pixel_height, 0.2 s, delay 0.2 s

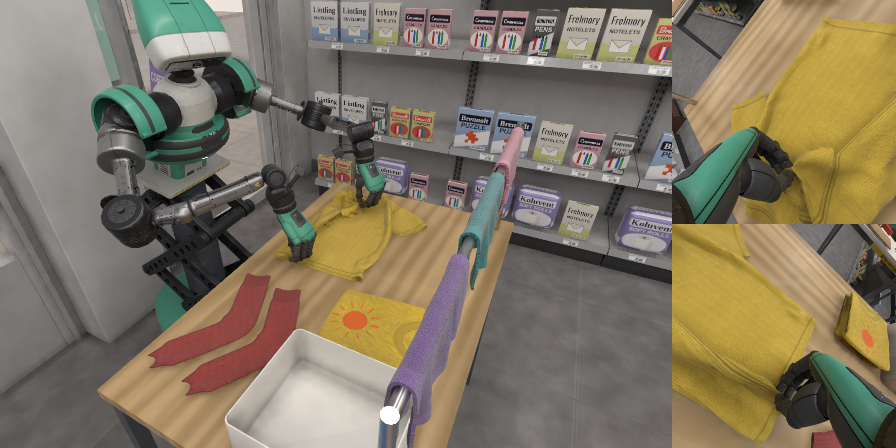R -118 636 848, -30 94 16, 83 34 -44, 0, tips 17 43 121, 21 58 124, 4 58 124, -12 56 122, -28 58 109. L 70 631 1091, -27 92 27, -65 -38 66, 0, tips 15 -42 123, 21 -57 125, 4 -56 125, -13 -53 121, -27 -55 109. Base. Camera 666, -1 55 84, 100 2 0

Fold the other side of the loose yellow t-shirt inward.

R294250030500500500502t499498501i500500501m500500501r500500500l500500500 L360201036500500500513t500510501i500496500m500496501r500492500l500492500
